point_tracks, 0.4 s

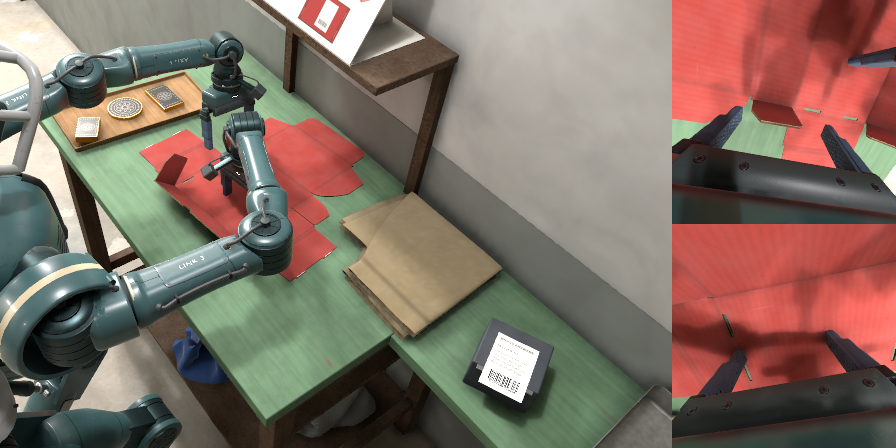R -195 -44 1344, -10 68 73, -75 -53 39, 110. L -250 -207 1438, -7 81 59, -66 40 -64, 110. Base. Camera 1780, 11 -68 -72
0: (245.2, 161.6, 1.256)
1: (266.7, 218.6, 1.318)
2: (225.0, 187.7, 1.369)
10: (226.4, 86.2, 1.368)
11: (205.9, 143.4, 1.397)
12: (248.7, 125.9, 1.480)
base: (0.000, 0.000, 0.000)

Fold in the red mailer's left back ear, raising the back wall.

0: (245.0, 166.0, 1.265)
1: (266.2, 222.4, 1.327)
2: (224.3, 191.7, 1.376)
10: (224.7, 86.8, 1.351)
11: (201.9, 143.8, 1.379)
12: (245.5, 127.1, 1.464)
